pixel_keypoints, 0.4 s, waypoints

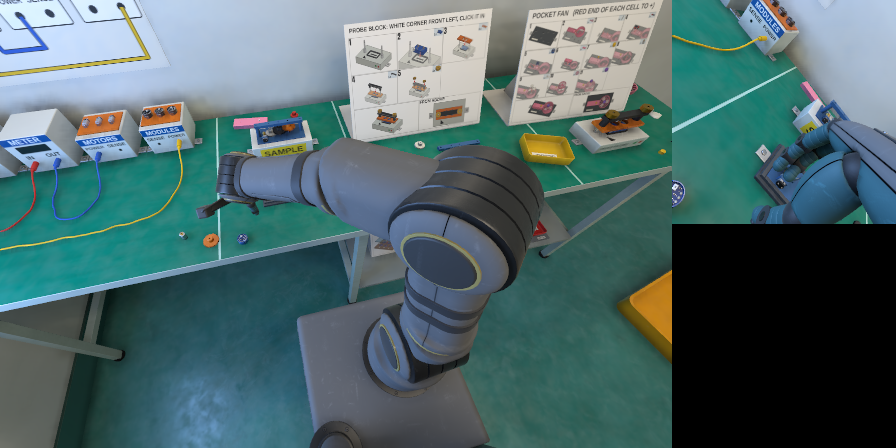R -181 -48 623, 1 53 85, -31 -80 51, 35, tips 13 16 104, 18 63 106, 3 63 105. Base. Camera 602, 0 -54 -84

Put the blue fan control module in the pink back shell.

R379437479401509480398476486t500500500i500500500m500500500 B500500500
